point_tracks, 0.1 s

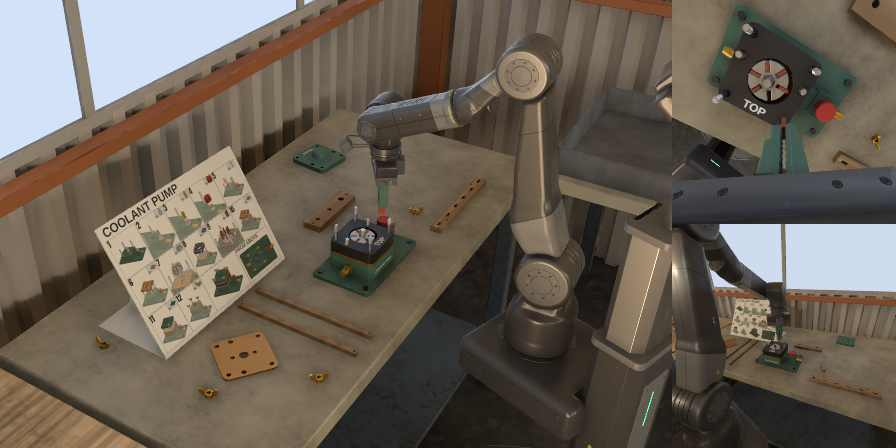R 107 -53 1898, -1 83 56, -7 -55 83, 4. Base. Camera 1169, 1 -83 -55
0: (383.8, 154.1, 1.831)
1: (382.2, 202.7, 1.888)
2: (381.0, 197.3, 1.908)
base: (0.000, 0.000, 0.000)

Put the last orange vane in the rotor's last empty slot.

0: (375.9, 167.8, 1.827)
1: (373.7, 215.7, 1.885)
2: (373.4, 211.0, 1.902)
